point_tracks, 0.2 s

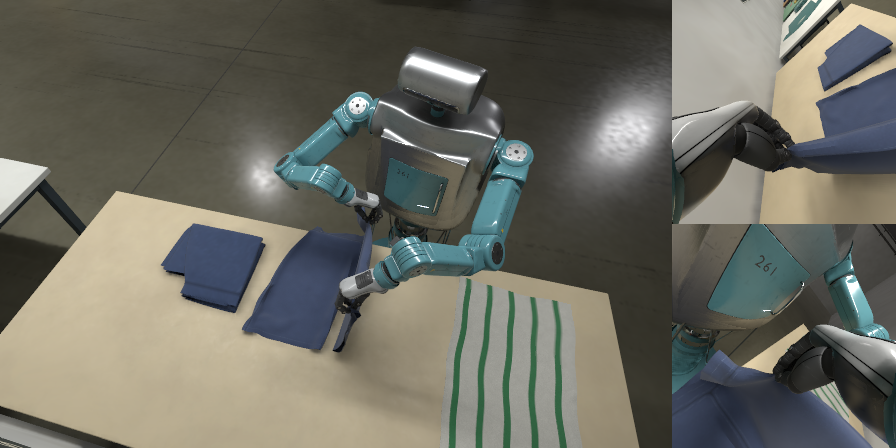R 100 -16 1181, 12 65 75, 99 -10 -8, 0, tips 12 45 122, 20 51 124, 4 56 125. L 40 199 932, -7 68 73, 98 -7 17, 0, tips 9 -44 122, 21 -51 124, 3 -57 125. Base. Camera 1951, 1 -60 -80
0: (364.6, 190.4, 1.091)
1: (363.9, 218.1, 1.182)
2: (370.2, 217.4, 1.181)
3: (0.012, 0.045, 0.122)
4: (0.020, 0.051, 0.124)
5: (0.004, 0.056, 0.125)
10: (356.6, 275.6, 0.844)
11: (355.0, 303.0, 0.933)
12: (347.1, 303.9, 0.930)
13: (0.009, -0.044, 0.122)
14: (0.021, -0.051, 0.124)
15: (0.003, -0.057, 0.125)
base: (0.000, 0.000, 0.000)

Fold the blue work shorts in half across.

0: (364.5, 190.5, 1.091)
1: (363.8, 218.1, 1.182)
2: (370.2, 217.4, 1.181)
3: (0.019, 0.069, 0.110)
4: (0.020, 0.034, 0.115)
5: (0.004, 0.046, 0.120)
10: (356.7, 275.6, 0.843)
11: (355.0, 303.0, 0.933)
12: (347.1, 303.9, 0.930)
13: (0.018, -0.069, 0.110)
14: (0.019, -0.034, 0.115)
15: (0.004, -0.045, 0.119)
